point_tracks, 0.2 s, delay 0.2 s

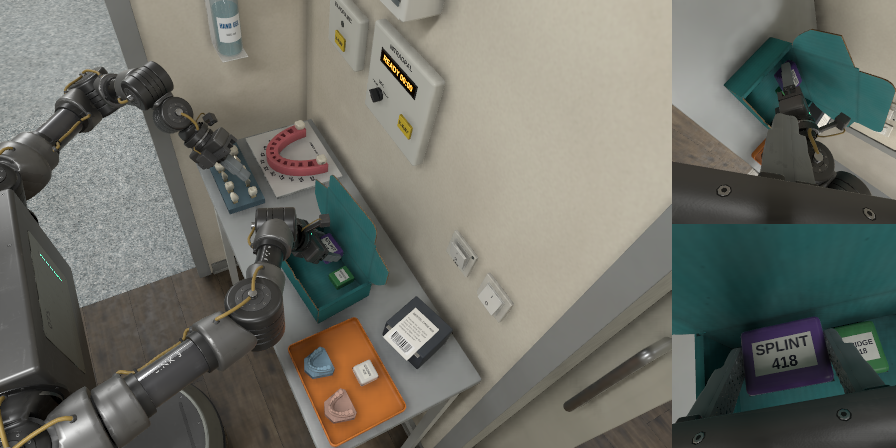R -22 59 1266, 52 18 83, 53 70 -48, 71. L -222 -119 1160, 66 58 48, 71 -27 -65, 0. Base. Camera 1122, 5 -59 -80
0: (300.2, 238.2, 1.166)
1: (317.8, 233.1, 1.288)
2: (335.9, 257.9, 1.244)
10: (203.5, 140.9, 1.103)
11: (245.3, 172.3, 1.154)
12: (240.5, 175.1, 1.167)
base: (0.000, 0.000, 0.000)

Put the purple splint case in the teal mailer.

0: (300.3, 247.5, 1.198)
1: (317.9, 242.2, 1.319)
2: (334.5, 265.0, 1.278)
10: (203.5, 141.0, 1.102)
11: (245.3, 172.4, 1.153)
12: (240.5, 175.2, 1.166)
